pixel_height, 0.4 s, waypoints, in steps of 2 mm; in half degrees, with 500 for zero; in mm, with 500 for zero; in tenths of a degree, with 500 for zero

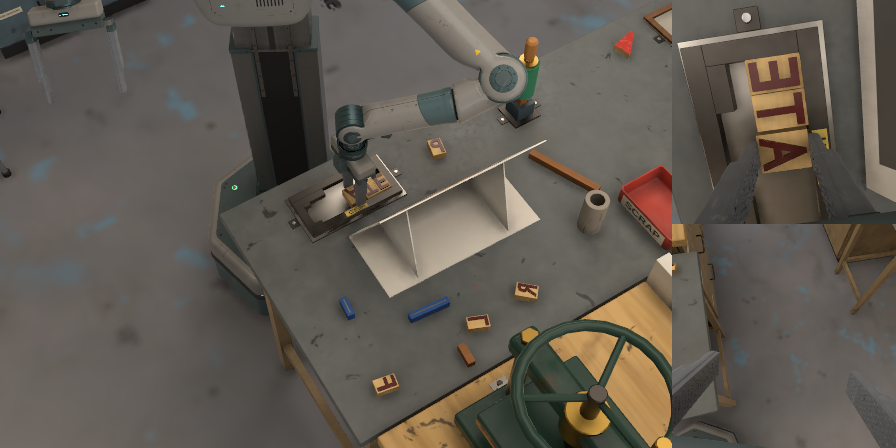R -541 1282 1144, 8 85 -52, -99 0 -15, 128. L -42 1797 1250, -1 100 0, 50 0 -87, 49. Base. Camera 2682, -4 84 54, 100 5 0

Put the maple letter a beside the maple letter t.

R085090700500500500500 L355192441500500500490 B500500500
